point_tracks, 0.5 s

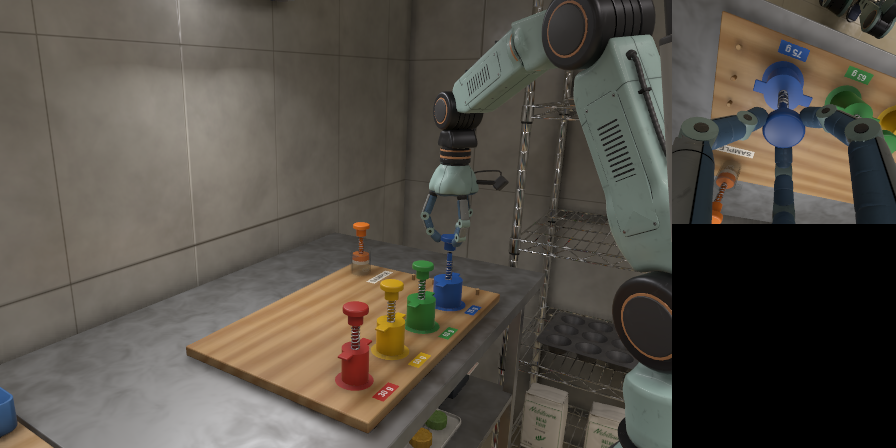R 234 25 1077, 0 97 26, -72 18 -67, 34, tips 0 -25 146, 22 12 146, -21 12 146. Base. Camera 477, 0 -97 -26
0: (453.0, 177.2, 1.046)
1: (457.0, 232.9, 1.095)
2: (441.9, 238.0, 1.059)
3: (0.000, -0.025, 0.146)
4: (0.022, 0.012, 0.146)
5: (-0.021, 0.012, 0.146)
base: (0.000, 0.000, 0.000)

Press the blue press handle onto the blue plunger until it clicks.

0: (452.8, 180.0, 1.049)
1: (454.9, 236.2, 1.093)
2: (443.9, 240.0, 1.066)
3: (0.000, -0.010, 0.140)
4: (0.002, 0.001, 0.136)
5: (-0.002, 0.002, 0.137)
